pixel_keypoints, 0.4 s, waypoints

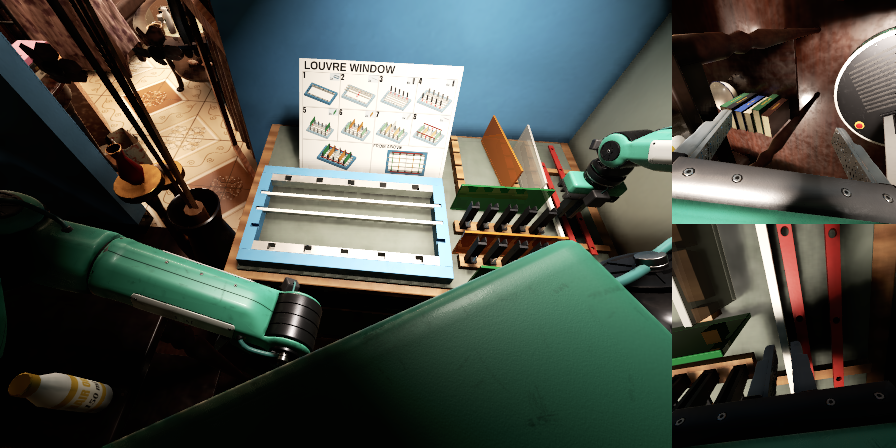R 577 -30 798, 0 56 83, 100 8 -6, 16. L -160 248 584, -48 52 70, 82 54 16, 110. Base. Head -24 56. Camera 713, 0 -56 -83

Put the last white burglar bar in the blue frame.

R746450546 L435674500 B500500500 E500500
